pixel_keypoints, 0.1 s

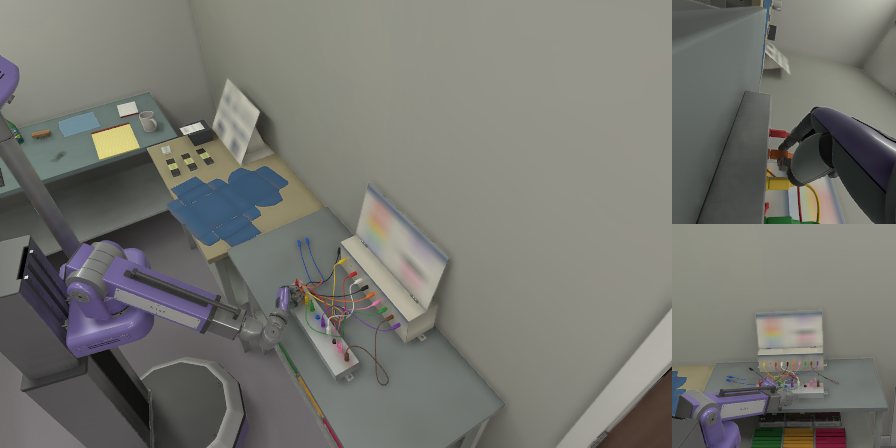R -127 249 1646, 73 -16 66, -47 -82 33, 0, tips 9 43 120, 16 62 122, 7 33 70, -8 29 63, -17 31 56. Base. Camera 1392, -3 -71 -70

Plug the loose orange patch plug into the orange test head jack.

R438616504466607503464600503t514534478i510456476m500500499r500500499l500500501 B500500500
